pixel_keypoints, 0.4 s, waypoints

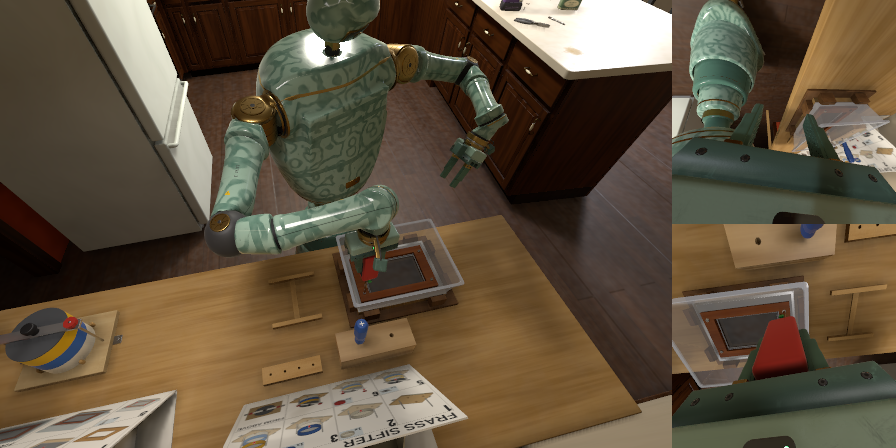R 79 98 762, 1 63 78, -95 26 -19, 42. L 369 -147 1021, -43 78 46, 19 58 -79, 57. Base. Camera 854, -2 -62 -78

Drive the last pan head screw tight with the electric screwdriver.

R535519511541557509522565512 L634383500617440500606423500 B500500500
